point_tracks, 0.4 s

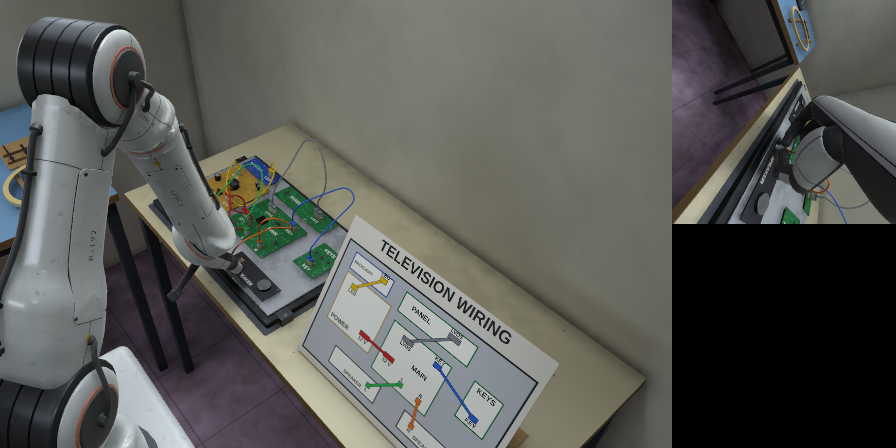R -223 83 1263, 38 43 82, -68 -46 56, 0, tips 24 52 154, 26 79 156, 9 64 89, -15 61 79, -31 59 72. Base. Camera 967, 0 -74 -67
0: (197.5, 238.8, 1.165)
1: (232.5, 264.4, 1.258)
2: (227.0, 259.7, 1.269)
3: (0.024, 0.052, 0.154)
4: (0.026, 0.079, 0.156)
5: (0.009, 0.064, 0.089)
6: (-0.015, 0.061, 0.079)
7: (-0.031, 0.059, 0.072)
base: (0.000, 0.000, 0.000)

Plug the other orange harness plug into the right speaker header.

0: (198.2, 247.2, 1.167)
1: (239.3, 256.0, 1.266)
2: (233.3, 251.1, 1.275)
3: (0.025, 0.059, 0.151)
4: (0.027, 0.072, 0.153)
6: (-0.015, 0.062, 0.079)
7: (-0.030, 0.059, 0.073)
